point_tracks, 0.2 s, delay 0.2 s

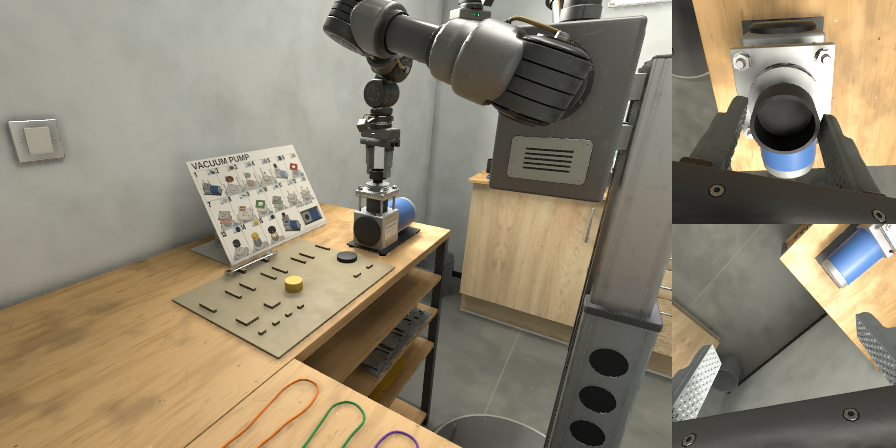R 376 -482 1080, -1 94 34, -91 13 -39, 110. L 120 -149 1054, 0 94 34, -62 -27 74, 57. Base. Camera 444, 0 -94 -34
0: (469.9, 10.0, 1.039)
1: (481.6, 57.8, 1.105)
2: (446.8, 56.0, 1.055)
10: (379.2, 126.8, 1.014)
11: (368.2, 168.2, 1.083)
12: (387.3, 172.6, 1.026)
base: (0.000, 0.000, 0.000)

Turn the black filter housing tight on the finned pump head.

0: (469.9, 10.1, 1.040)
1: (481.7, 57.9, 1.105)
2: (446.8, 56.1, 1.055)
10: (379.3, 126.9, 1.013)
11: (366.9, 169.2, 1.070)
12: (388.3, 171.7, 1.038)
